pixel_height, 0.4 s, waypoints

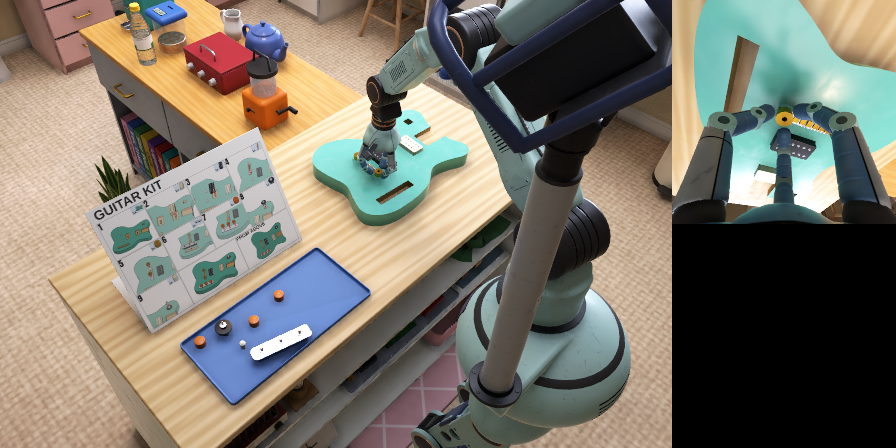R 125 1029 1139, 0 100 0, -55 -1 84, 26, tips 0 -21 146, 19 10 147, -19 11 146. Base. Camera 1105, 1 74 68, 100 -1 0

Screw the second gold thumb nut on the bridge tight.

R378168075501406499501i500500500m500500500 B500500500
